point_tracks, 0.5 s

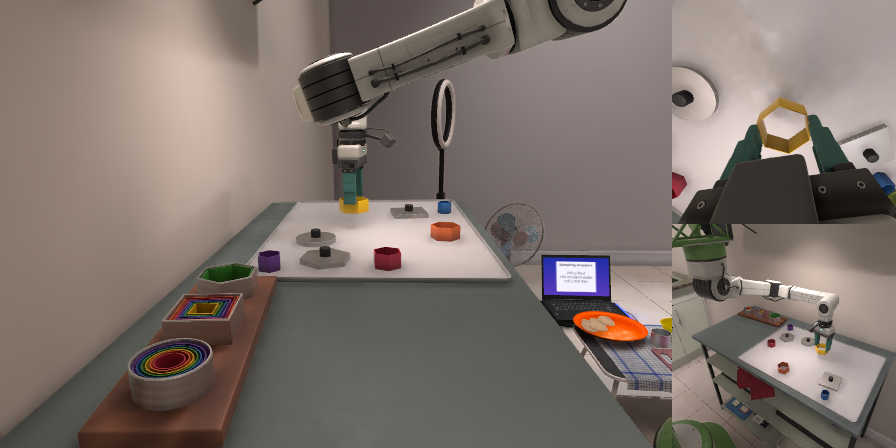R 41 -66 1118, 3 97 25, 26 -25 93, 60. Base. Camera 289, -3 -97 -25
0: (351.6, 144.2, 1.088)
1: (348.5, 198.6, 1.081)
2: (356.2, 192.2, 1.155)
base: (0.000, 0.000, 0.000)

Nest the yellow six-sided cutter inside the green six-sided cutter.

0: (332.6, 130.5, 0.991)
1: (328.3, 190.2, 0.985)
2: (339.7, 184.0, 1.056)
